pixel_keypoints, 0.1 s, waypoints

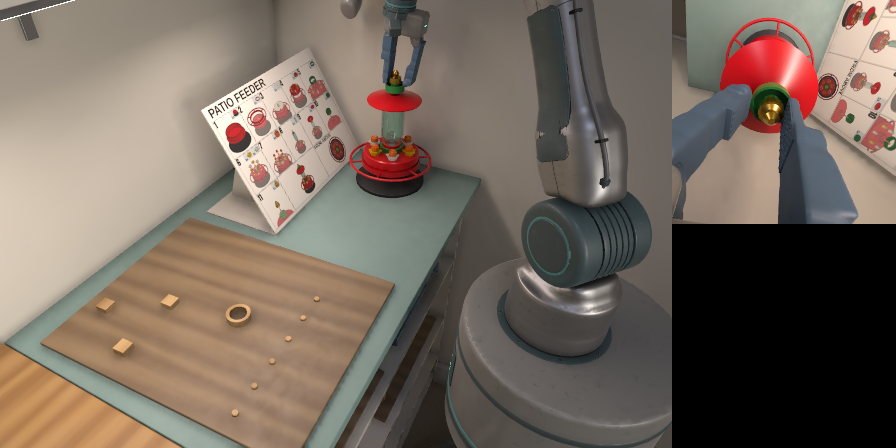R 121 -328 1128, -7 76 64, -87 -36 33, 34. Base. Camera 694, -1 -79 -61

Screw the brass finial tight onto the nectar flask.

R562182488565271489542262489 B500500500
